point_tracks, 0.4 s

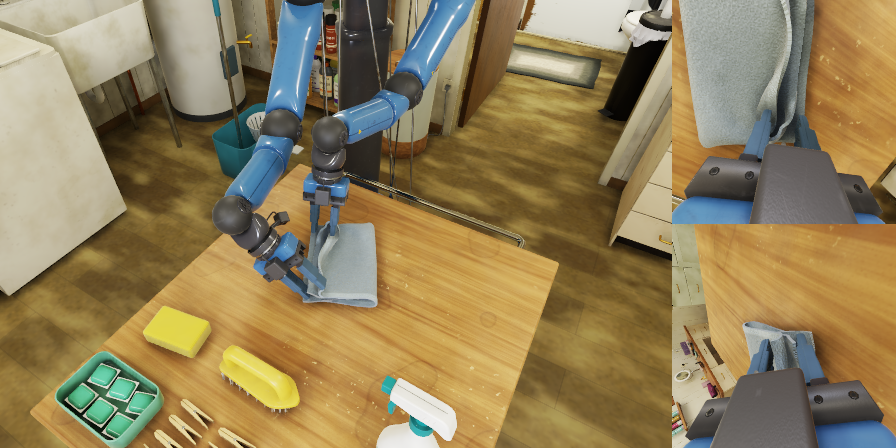R -48 129 958, 66 65 36, -74 51 44, 34. L -28 8 1076, -6 87 48, -98 -15 14, 34. Camera 805, 0 -71 -70
0: (270.3, 248.7, 0.915)
1: (321.3, 279.5, 0.946)
2: (302.6, 291.4, 0.970)
10: (325.9, 178.8, 1.018)
11: (311.8, 224.7, 1.079)
12: (334.5, 228.2, 1.072)

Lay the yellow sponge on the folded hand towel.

0: (265.5, 243.8, 0.905)
1: (316.9, 275.4, 0.937)
2: (297.9, 287.4, 0.960)
10: (321.8, 173.3, 1.008)
11: (308.2, 220.0, 1.070)
12: (331.0, 223.4, 1.062)
